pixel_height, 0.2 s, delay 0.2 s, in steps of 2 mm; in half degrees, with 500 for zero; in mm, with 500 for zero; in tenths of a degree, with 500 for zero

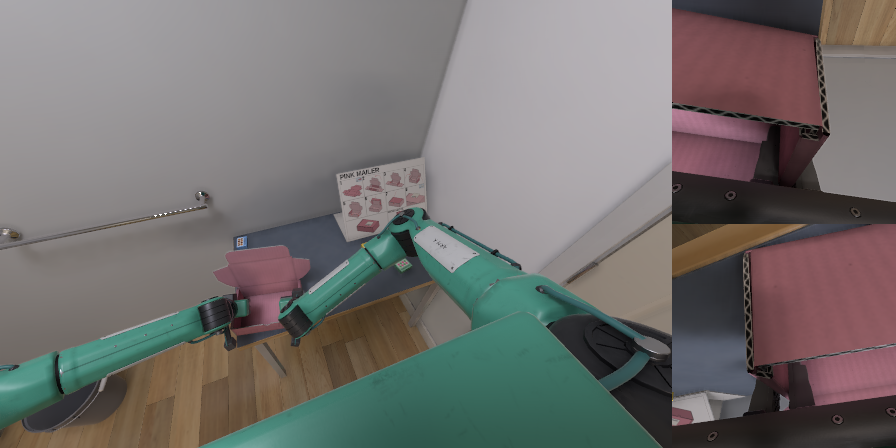R -124 735 370, -11 72 68, -99 0 -15, 8. L -332 755 338, -9 86 50, -99 -2 -15, 9. Base. Camera 1556, 0 72 70, 100 0 0

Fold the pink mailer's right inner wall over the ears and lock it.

R299294408499501499492 L239305400501501501491 B500500500
